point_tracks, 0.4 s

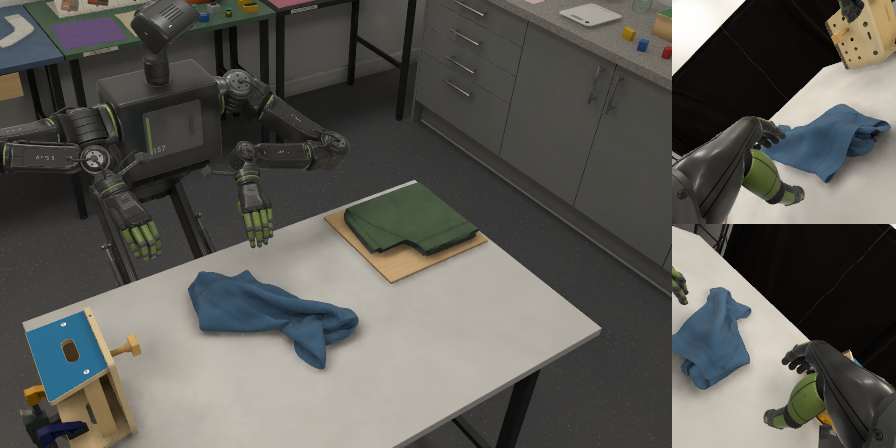R -445 51 1705, 8 86 51, 70 32 -65, 73, tips 15 3 125, 21 91 125, 4 90 125, -13 91 122, -27 90 109. L -216 35 1882, 8 96 26, -26 -23 94, 77, tips 15 -2 125, 21 -94 126, 4 -94 125, -12 -93 121, -27 -92 108. Base. Camera 1315, 5 -79 -62
0: (132.8, 199.9, 1.644)
1: (134.0, 238.3, 1.735)
2: (154.9, 251.7, 1.675)
3: (0.015, 0.003, 0.125)
4: (0.021, 0.091, 0.125)
5: (0.004, 0.090, 0.125)
6: (-0.013, 0.091, 0.122)
7: (-0.027, 0.090, 0.109)
10: (245.9, 191.3, 1.851)
11: (248.2, 232.1, 1.928)
12: (254.1, 241.5, 1.837)
13: (0.015, -0.002, 0.125)
14: (0.021, -0.094, 0.126)
15: (0.004, -0.094, 0.125)
16: (-0.012, -0.093, 0.121)
17: (-0.027, -0.092, 0.108)
base: (0.000, 0.000, 0.000)

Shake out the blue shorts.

0: (132.9, 199.9, 1.644)
1: (134.1, 238.3, 1.735)
2: (155.0, 251.6, 1.675)
3: (0.015, 0.003, 0.124)
5: (0.004, 0.091, 0.125)
6: (-0.013, 0.090, 0.122)
7: (-0.028, 0.093, 0.107)
10: (241.5, 199.6, 1.871)
11: (245.0, 242.4, 1.933)
12: (249.4, 248.3, 1.852)
13: (0.015, -0.008, 0.124)
14: (0.021, -0.088, 0.126)
15: (0.004, -0.086, 0.125)
16: (-0.012, -0.086, 0.121)
17: (-0.027, -0.088, 0.109)
